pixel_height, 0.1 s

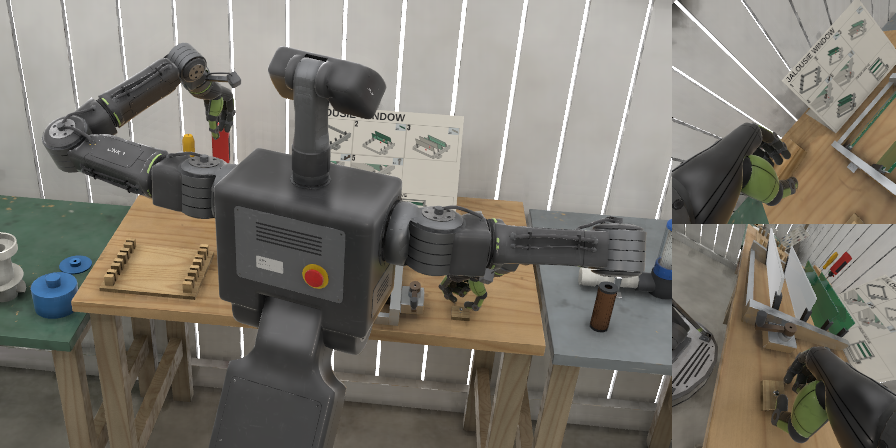R 311 1115 1488, 0 100 2, -81 -1 59, 7, tips 17 31 106, 18 63 108, 6 43 75, -10 40 67, -21 39 60. L -240 833 1762, -1 100 0, -37 0 -93, 26, tips 15 -26 125, 21 -67 125, 4 -67 125, -13 -68 122, -28 -70 109. Base. Camera 1134, 2 52 85, 100 -3 0

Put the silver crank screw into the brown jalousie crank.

R459307014500500500501t500500499i500500500m500500500r500499499l500500500 L220129302500500500499t500500500l500500500 B500500500
